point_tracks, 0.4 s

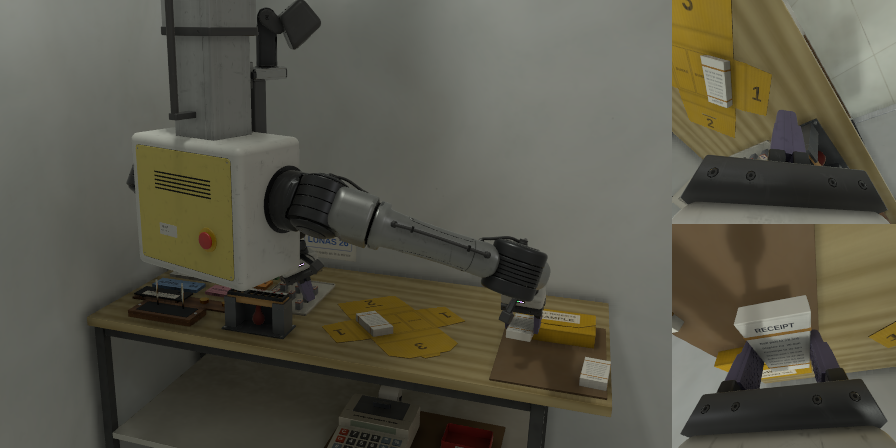R 451 239 1704, 13 84 53, -90 -12 41, 56. L -68 171 1720, 29 91 31, -89 38 -27, 0. Base. Camera 772, 1 -96 -27
0: (522.7, 282.4, 1.640)
1: (538.1, 324.7, 1.688)
2: (506.1, 319.0, 1.719)
10: (291.8, 248.9, 1.684)
11: (303.3, 294.6, 1.717)
12: (310.6, 291.3, 1.723)
base: (0.000, 0.000, 0.000)

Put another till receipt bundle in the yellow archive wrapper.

0: (482.1, 267.0, 1.684)
1: (491.9, 306.3, 1.747)
2: (463.8, 304.7, 1.755)
10: (291.7, 248.8, 1.684)
11: (303.2, 294.5, 1.718)
12: (310.6, 291.2, 1.723)
